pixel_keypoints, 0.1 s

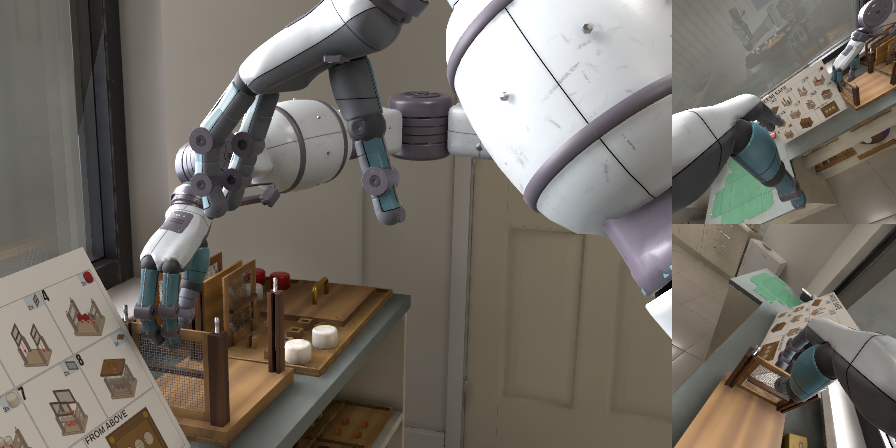R -221 143 1124, -9 99 13, -35 9 -93, 12, tips 21 41 153, 34 73 155, 10 74 154. L -26 -21 678, 0 98 22, 94 7 -32, 119, tips 21 14 152, 30 -130 154, 6 -130 154. Base. Camera 543, 0 -97 -23

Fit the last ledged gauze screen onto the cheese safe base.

R342526500343651502329661498t500498500i500504500m499503500 L466235500 B500500500
